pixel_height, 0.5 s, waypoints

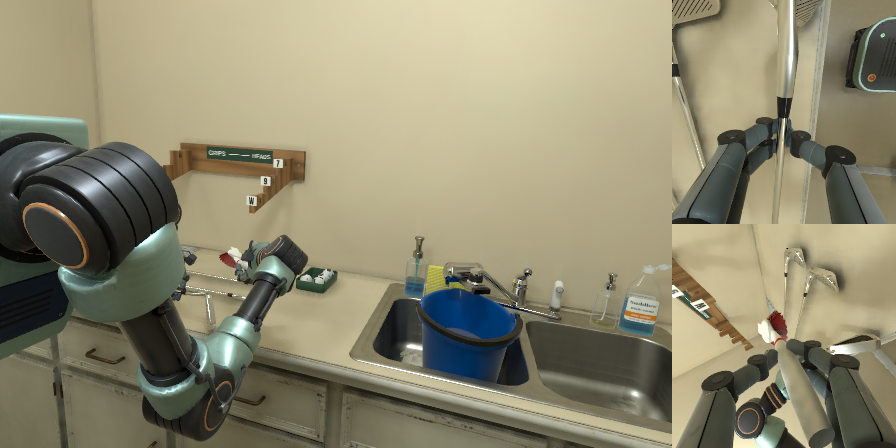R -211 324 955, -52 34 78, -11 88 -46, 6, tips 0 -13 144, 12 11 146, -12 9 146. L -412 441 1009, 5 99 13, -35 13 -93, 0, tips 0 2 142, 12 -1 143, -12 0 144. Base. Camera 510, 1 21 98, 100 -6 0

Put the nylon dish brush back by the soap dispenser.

R244263186500500500494t500523488i500478489m500482491 L181295054500499499500t500484490i500513493m500515492 B501499500
